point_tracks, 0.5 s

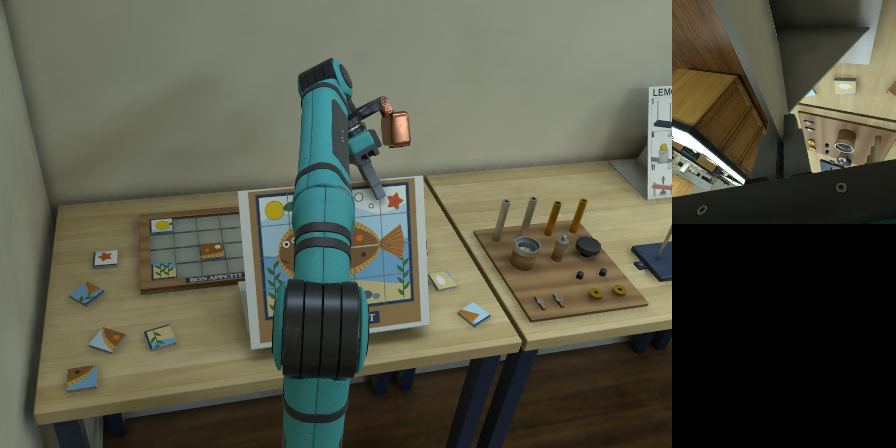R 81 -61 1300, 45 86 23, -24 -13 96, 3. Base. Camera 1010, 7 -79 -61
0: (349.1, 135.5, 1.272)
1: (378.7, 191.8, 1.289)
2: (375.1, 190.8, 1.311)
base: (0.000, 0.000, 0.000)

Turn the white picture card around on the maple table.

0: (342.2, 134.6, 1.271)
1: (373.9, 189.1, 1.294)
2: (369.8, 188.5, 1.313)
